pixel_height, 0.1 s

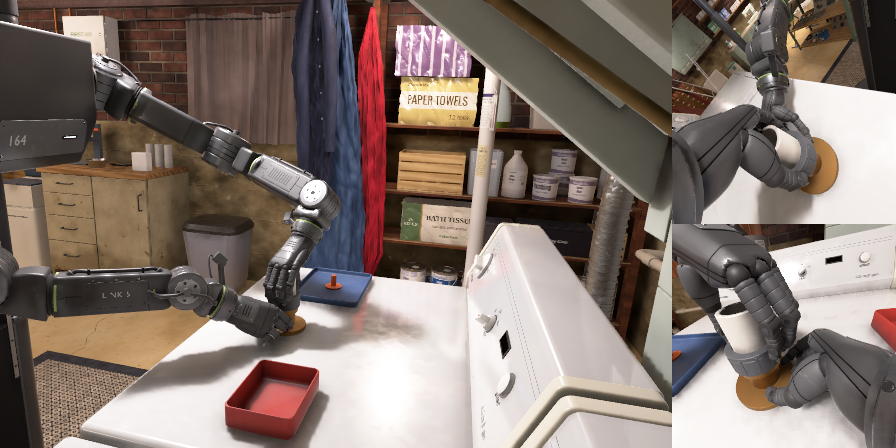R -100 406 838, 34 64 69, 90 -1 -43, 22, tips 13 15 104, 13 64 105, 5 36 63, -8 34 56, -18 33 50. L -91 354 860, 0 100 0, 57 0 82, 54, tips 14 -3 104, 18 -71 105, 3 -70 106, -10 -64 102, -23 -64 91. Base. Camera 424, 1 23 97, 100 -3 0

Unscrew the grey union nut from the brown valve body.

R277323016500500501501t496500500i500500500m500500501r500500499l500500500 L283294068500500500483t501463493i500516498m500505498r500498500l500495500 B500500500
